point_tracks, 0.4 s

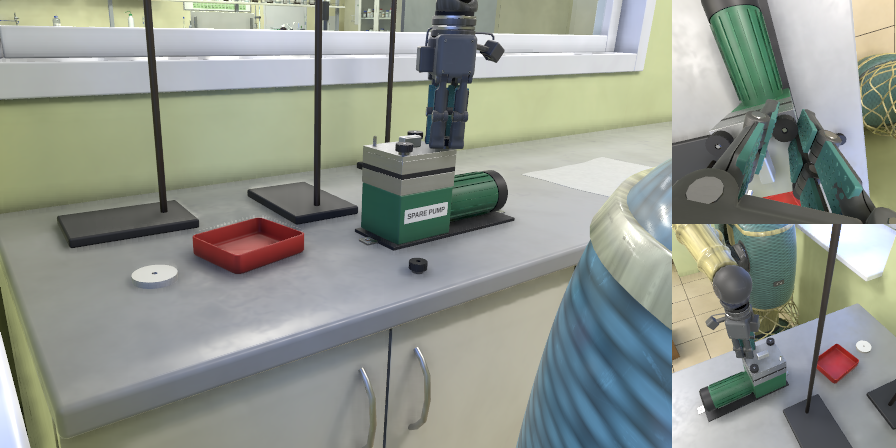R 168 -138 889, -2 95 32, 4 32 -95, 23. Camera 320, 2 -95 -32
0: (450.3, 52.7, 0.851)
1: (440.6, 131.2, 0.909)
2: (446.6, 136.1, 0.869)

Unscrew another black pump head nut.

0: (450.6, 52.2, 0.850)
1: (437.8, 132.3, 0.895)
2: (449.5, 134.0, 0.883)
